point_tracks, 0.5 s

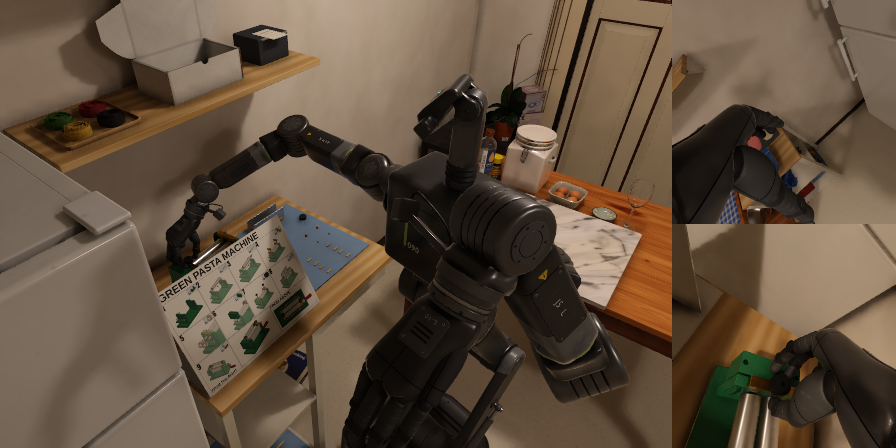R -437 104 1433, 1 79 62, -73 42 -53, 28, tips 13 24 124, 29 65 126, 7 68 125, -10 41 62, -22 41 56. L 64 192 518, 2 79 61, 77 -40 50, 96, tips 15 12 123, 21 -106 124, 4 -106 125, -13 -107 122, -28 -104 102. Base. Camera 1090, -2 -79 -61
0: (178.6, 226.5, 1.359)
1: (194.1, 254.6, 1.446)
2: (179.6, 262.1, 1.421)
3: (0.013, 0.024, 0.124)
4: (0.029, 0.065, 0.126)
5: (0.007, 0.068, 0.125)
6: (-0.010, 0.041, 0.062)
7: (-0.022, 0.041, 0.056)
10: (402.1, 328.6, 0.446)
11: (431.6, 373.3, 0.547)
12: (353.9, 436.6, 0.490)
13: (0.015, 0.012, 0.123)
14: (0.021, -0.106, 0.124)
15: (0.004, -0.106, 0.125)
16: (-0.013, -0.107, 0.122)
17: (-0.028, -0.104, 0.102)
base: (0.000, 0.000, 0.000)

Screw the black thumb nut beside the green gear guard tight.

0: (178.6, 226.4, 1.359)
1: (190.2, 256.5, 1.439)
2: (183.6, 259.9, 1.428)
3: (0.015, 0.040, 0.122)
4: (0.026, 0.053, 0.125)
5: (0.010, 0.059, 0.124)
6: (-0.010, 0.042, 0.062)
10: (402.1, 328.2, 0.446)
11: (431.4, 373.1, 0.547)
12: (353.7, 436.3, 0.490)
